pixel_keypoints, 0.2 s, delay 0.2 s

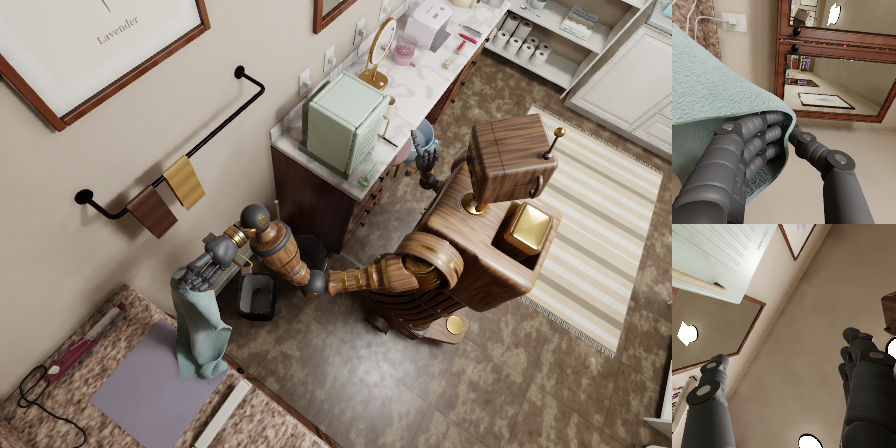R 343 -322 1350, -32 -55 -77, 32 71 -63, 126, tips 0 -75 145, 23 74 147, 0 74 147, -23 74 147. L -357 144 802, -61 69 -39, 11 -42 -90, 4, tips 0 12 145, 23 -10 146, 0 -11 147, -23 -9 147. Camera 2105, 10 -42 -90

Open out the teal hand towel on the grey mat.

R587410500t500500500i500500500m500500500r500500500 L387535500349587504351590496t500500500i500501500m500502499r500501500
